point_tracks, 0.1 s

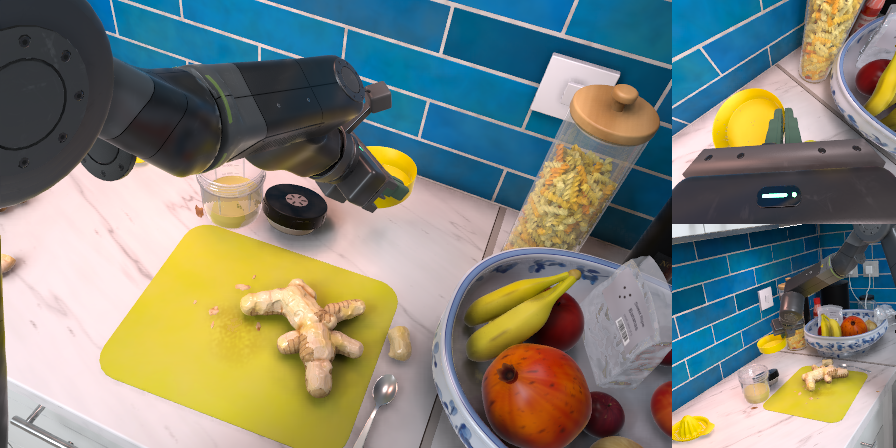R 79 -47 767, 63 24 74, 45 66 -60, 3. Camera 674, 9 -67 -74
0: (338.0, 157.7, 0.679)
1: (390.4, 181.8, 0.774)
2: (399.3, 192.5, 0.760)

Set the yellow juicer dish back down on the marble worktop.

0: (366.0, 184.8, 0.706)
1: (409.7, 203.4, 0.805)
2: (416.7, 214.1, 0.794)
